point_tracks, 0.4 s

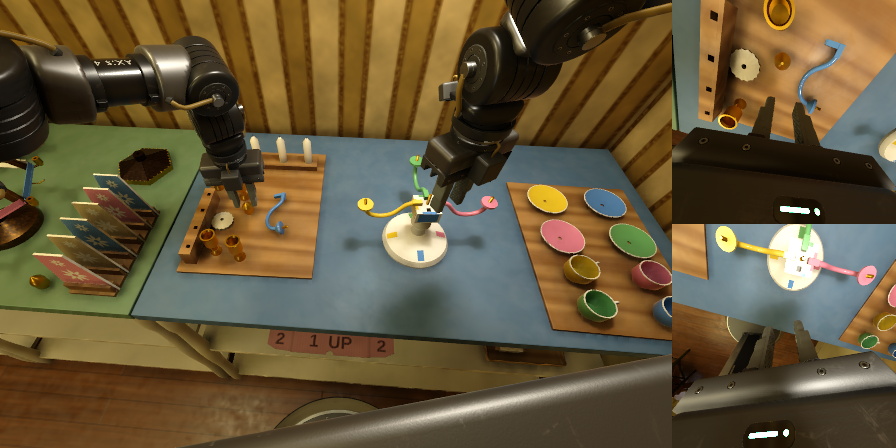R 174 -38 486, 0 60 80, 90 -35 26, 28. L -198 -51 680, 0 60 80, 99 -9 7, 26. Base. Camera 1378, 0 -60 -80
0: (474.4, 135.2, 0.389)
1: (434.3, 203.6, 0.479)
2: (458.9, 193.4, 0.492)
10: (229.2, 157.2, 0.583)
11: (254.9, 198.5, 0.681)
12: (233.4, 200.4, 0.678)
base: (0.000, 0.000, 0.000)

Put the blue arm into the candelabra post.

0: (474.4, 135.2, 0.388)
1: (434.2, 203.8, 0.479)
2: (458.9, 193.5, 0.491)
10: (231.3, 157.0, 0.587)
11: (257.1, 197.5, 0.686)
12: (235.9, 200.0, 0.682)
